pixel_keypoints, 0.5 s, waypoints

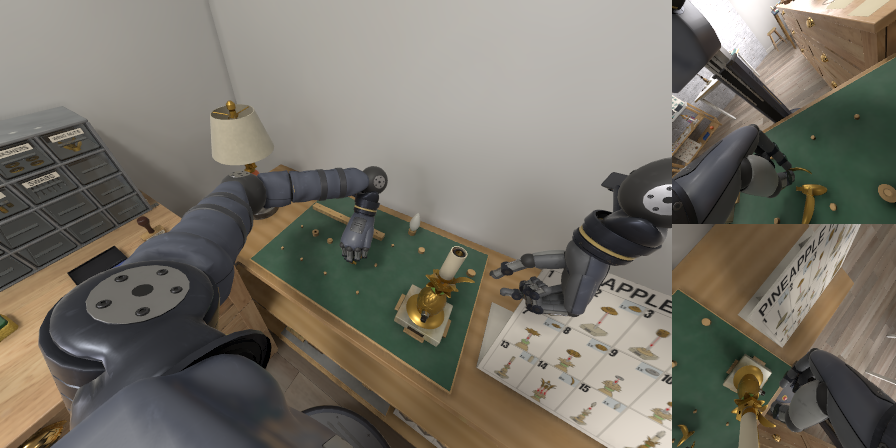R 293 102 411, -61 28 74, 54 83 13, 12, tips 15 28 124, 15 66 126, 7 44 74, -10 40 66, -21 39 59. L 39 92 675, 1 70 71, 40 -65 64, 0, tips 15 -38 125, 16 -53 126, 6 -43 71, -10 -41 63, -21 -39 57. Base. Camera 611, 0 -70 -71

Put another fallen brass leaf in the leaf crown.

R767572495t500499500i500501500m500500500r500500500l500500500 L514499489514539491511547490t500496499i500504499m500500500r500500500l500500501 B500500500
